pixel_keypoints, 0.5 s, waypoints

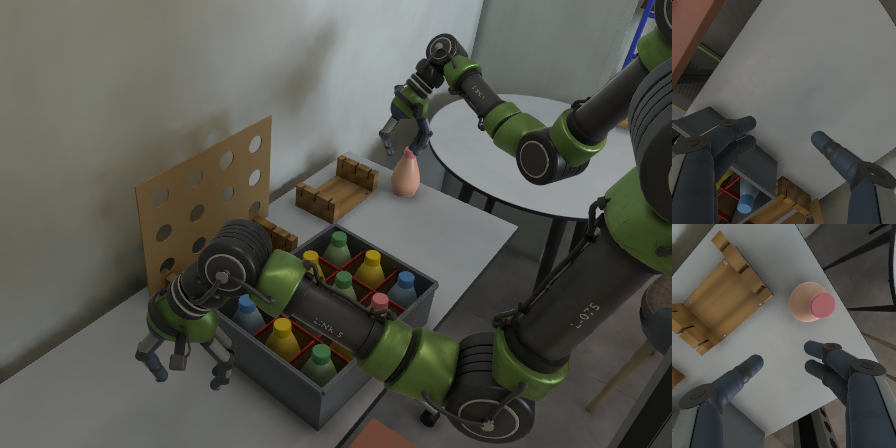R 158 -178 1435, -8 79 61, 93 -16 32, 44, tips 0 -31 145, 12 30 147, -12 30 146. L -208 212 860, -8 78 62, -100 -5 -7, 60, tips 0 39 146, 12 -38 147, -12 -38 146. Base. Camera 898, 8 -78 -62

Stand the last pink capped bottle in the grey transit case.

R585302541563371540590368538t500500500i500500500m500500500 L347634500323720500384723500t500500500i500501501m500500501 B500500500
